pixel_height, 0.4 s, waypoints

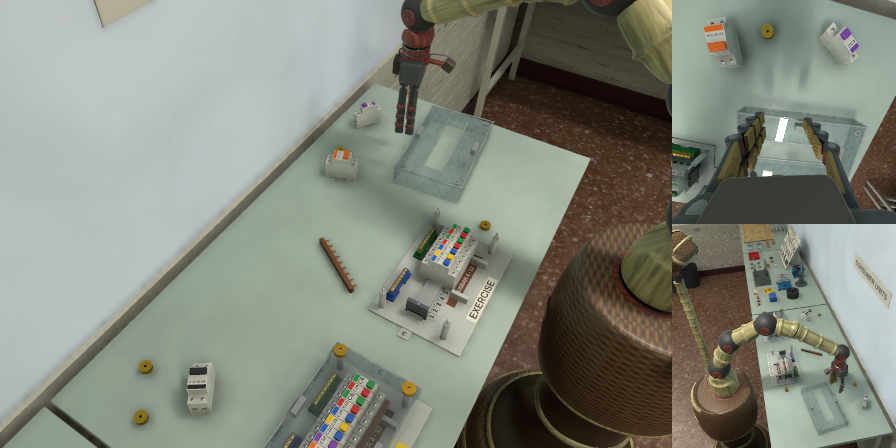R 183 841 1122, 0 100 0, 28 0 96, 62. Base. Camera 975, 0 74 67, 100 0 0

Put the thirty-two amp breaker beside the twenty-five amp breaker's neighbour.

R381093133501564501500 B500500500
